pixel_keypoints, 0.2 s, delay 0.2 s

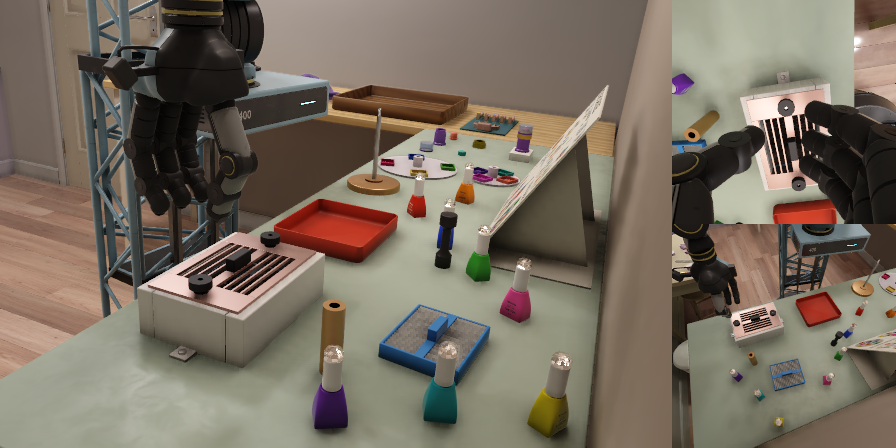R -151 -33 659, -5 93 36, -80 -25 54, 35, tips 0 -31 176, 30 28 178, 0 28 178, -30 28 178. Camera 407, 6 -93 -36

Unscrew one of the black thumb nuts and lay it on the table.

R359316516372487509354467521t500501500i500500500m500500500r500500500
